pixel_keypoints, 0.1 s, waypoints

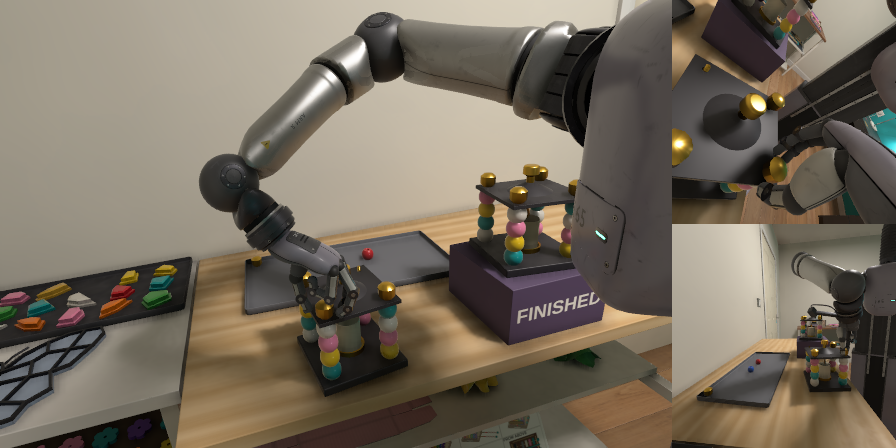R -16 109 520, 8 93 36, 98 -1 -20, 33, tips 12 17 104, 20 62 105, 5 62 105, -8 35 50. Base. Camera 1239, -9 -93 -36

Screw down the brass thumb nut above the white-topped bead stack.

R478496499468630468506611529t500499500i500501500m500501500r500499504 B500500501
